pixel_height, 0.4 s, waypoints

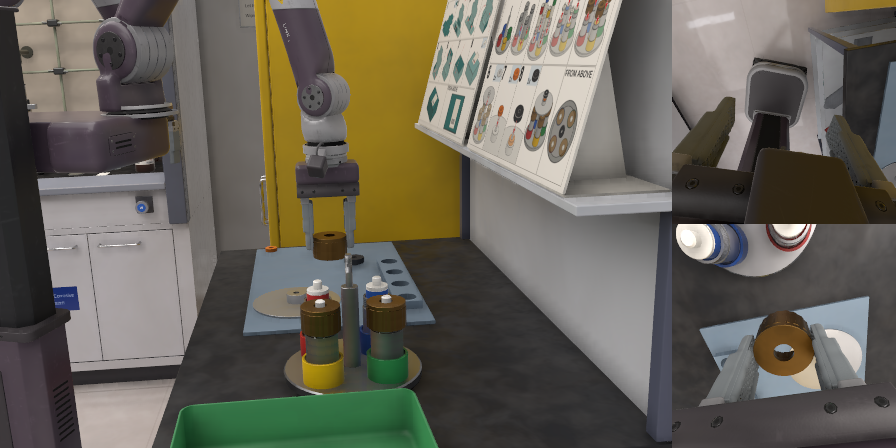R -22 280 1077, 0 100 1, -100 0 -5, 52. L -429 211 1628, 0 100 0, 96 0 -29, 94. Base. Camera 442, -1 23 97, 100 4 0

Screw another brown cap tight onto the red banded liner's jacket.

R315247173499444499490 L154157232500500500500 B500500500
